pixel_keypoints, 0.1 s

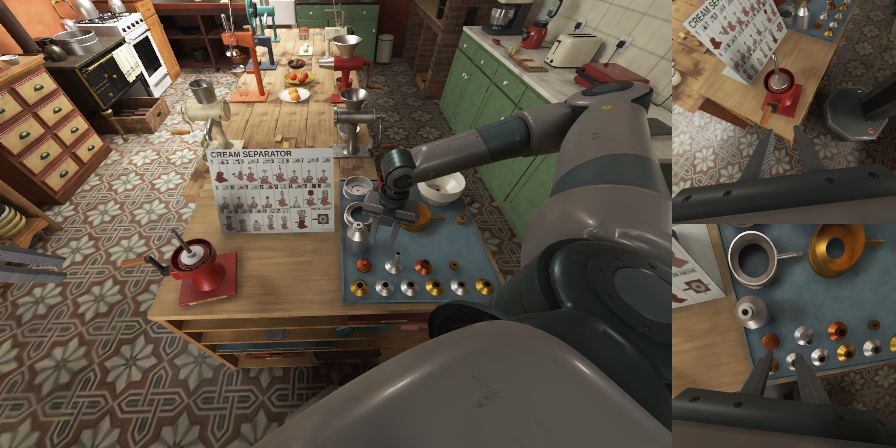R 133 50 740, -1 64 77, 95 25 -20, 40. L -581 94 527, 40 32 86, 60 62 -51, 36. Base. Head -32 50. Camera 1600, 0 -63 -77

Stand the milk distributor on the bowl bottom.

R569492535551527531571534531 L133548500 B500500500 E500500
